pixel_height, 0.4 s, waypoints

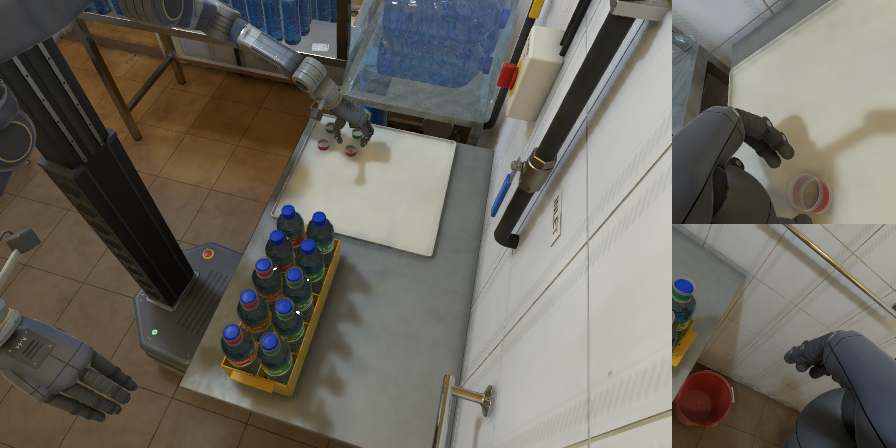R -346 638 182, 0 100 0, 92 0 -40, 96, tips 15 -12 123, 21 106 124, 4 106 125, -13 107 122, -28 104 102. L 39 934 924, 0 100 0, -100 0 8, 50, tips 14 -14 124, 24 -79 126, 6 -79 125, -10 -40 66, -21 -39 59. Base. Camera 995, -1 83 56, 100 1 0

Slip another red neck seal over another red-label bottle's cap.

R093371358 L350143049i500499500m500500500r500500499l500500500 B500500500
